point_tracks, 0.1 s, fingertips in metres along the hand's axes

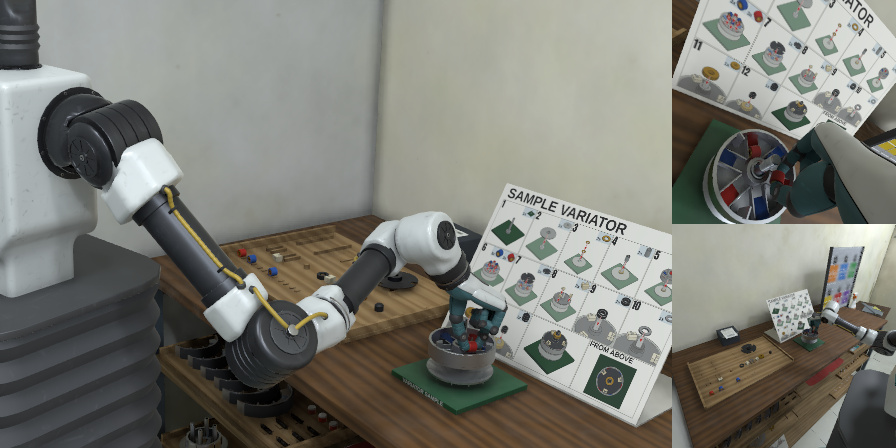R 219 190 1562, -4 95 32, 92 -9 38, 2, tips 15 35 124, 16 59 125, 7 45 63, -10 43 56, -22 42 51. Base. Camera 761, 4 -95 -32
0: (477.5, 272.0, 1.523)
1: (464.9, 342.3, 1.557)
2: (476.8, 340.4, 1.566)
3 thumb: (0.015, 0.035, 0.124)
4 index: (0.016, 0.059, 0.125)
5 middle: (0.007, 0.045, 0.063)
6 ring: (-0.010, 0.043, 0.056)
7 little: (-0.022, 0.042, 0.051)
base: (0.000, 0.000, 0.000)

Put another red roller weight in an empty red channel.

0: (477.4, 274.9, 1.524)
1: (465.4, 345.0, 1.559)
2: (476.0, 343.1, 1.567)
3 thumb: (0.016, 0.046, 0.121)
4 index: (0.018, 0.049, 0.121)
5 middle: (0.006, 0.045, 0.063)
6 ring: (-0.010, 0.043, 0.055)
7 little: (-0.022, 0.042, 0.050)
